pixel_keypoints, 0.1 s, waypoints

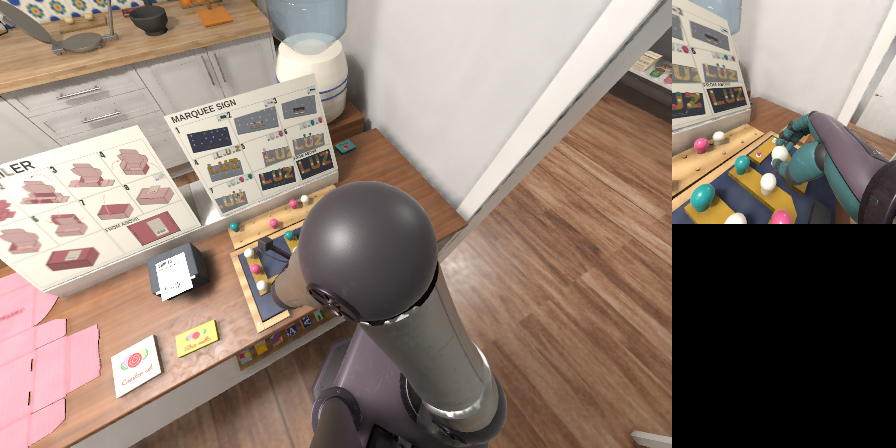R -39 19 696, -6 -9 99, 66 -75 -3, 18, tips 15 31 124, 24 64 125, 5 64 125, -10 43 56, -22 42 51. Base. Camera 718, 0 -51 -86

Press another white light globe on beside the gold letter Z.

R504535512500527510506518510t503526490i498487495m500487494r500500500l500500500 B500500500
